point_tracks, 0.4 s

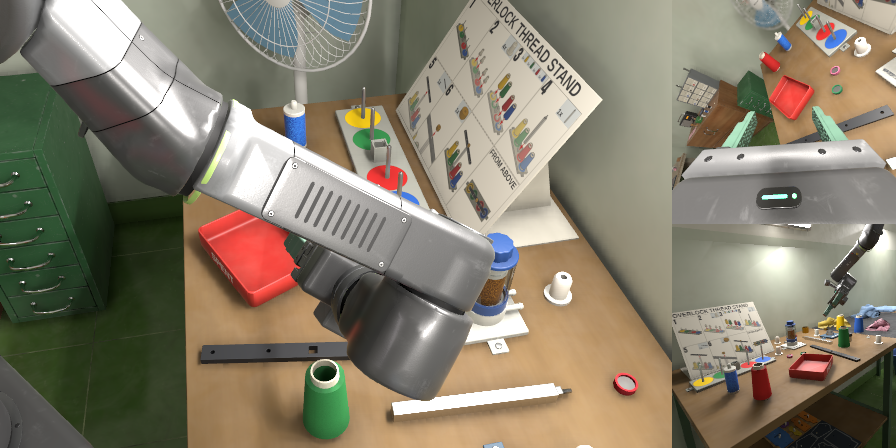R -10 41 688, -29 -22 93, 79 49 36, 80. Base. Camera 703, -1 -73 -68
0: (362.0, 295.3, 0.576)
1: (289.3, 238.1, 0.670)
2: (361.4, 280.7, 0.706)
base: (0.000, 0.000, 0.000)

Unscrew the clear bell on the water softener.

0: (459.8, 202.0, 0.610)
1: (368.3, 207.5, 0.709)
2: (431.1, 266.2, 0.719)
